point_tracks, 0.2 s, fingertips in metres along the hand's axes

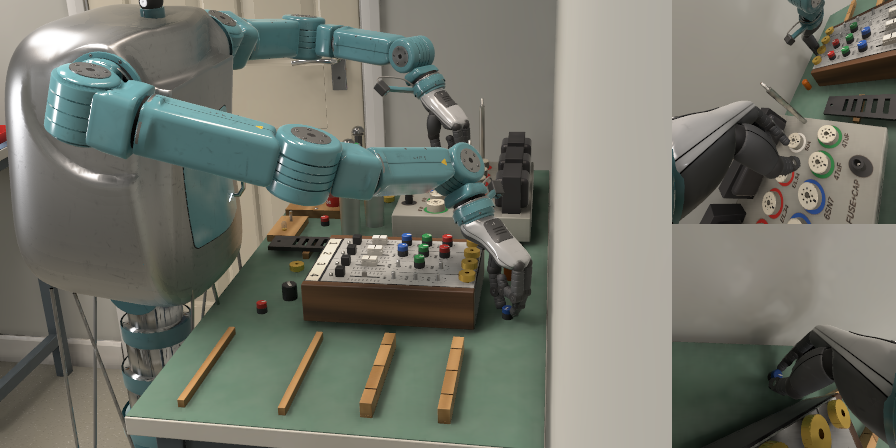R 264 123 1371, 5 93 36, 53 28 -80, 6, tips 15 32 125, 15 62 126, 6 44 74. L 216 -117 1703, 6 93 35, -67 -23 71, 12, tips 15 -28 124, 15 -66 125, 7 -44 74. Base. Camera 643, -6 -93 -36
0: (507.7, 230.6, 1.328)
1: (500.8, 300.1, 1.381)
2: (512.3, 305.9, 1.361)
3 thumb: (0.015, 0.032, 0.125)
4 index: (0.015, 0.062, 0.126)
5 middle: (0.006, 0.044, 0.074)
10: (447.0, 99.9, 1.660)
11: (441.6, 160.1, 1.714)
12: (454.2, 163.1, 1.692)
13 thumb: (0.015, -0.028, 0.124)
14 index: (0.015, -0.066, 0.125)
15 middle: (0.007, -0.044, 0.074)
base: (0.000, 0.000, 0.000)

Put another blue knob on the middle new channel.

0: (507.7, 230.6, 1.328)
1: (502.0, 300.7, 1.379)
2: (511.1, 305.3, 1.363)
3 thumb: (0.015, 0.035, 0.125)
4 index: (0.016, 0.059, 0.126)
10: (447.0, 99.9, 1.661)
11: (441.5, 160.1, 1.714)
12: (454.2, 163.1, 1.692)
